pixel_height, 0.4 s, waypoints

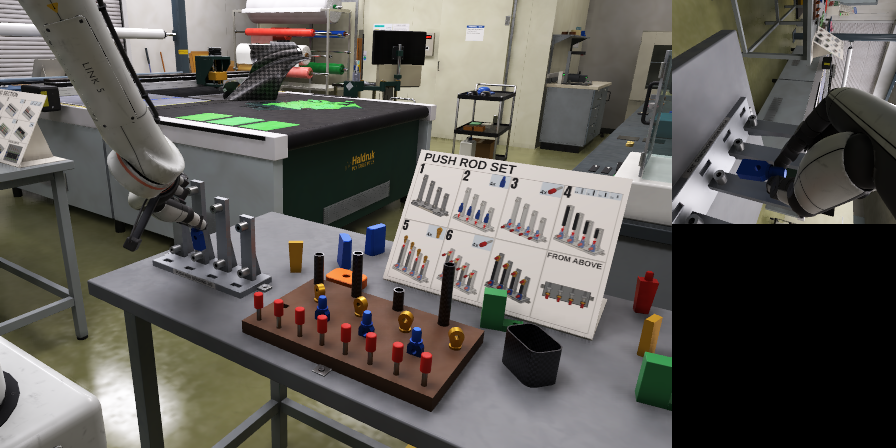R -273 338 956, 43 61 66, -83 -2 56, 0, tips 21 52 176, 23 83 178, 9 64 89, -14 60 80, -31 60 72. Base. Camera 462, 1 33 94, 100 -2 0

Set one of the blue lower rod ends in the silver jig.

R155217107508498497499t501514496i502488496m500500500r499500501l501500500 B500500500
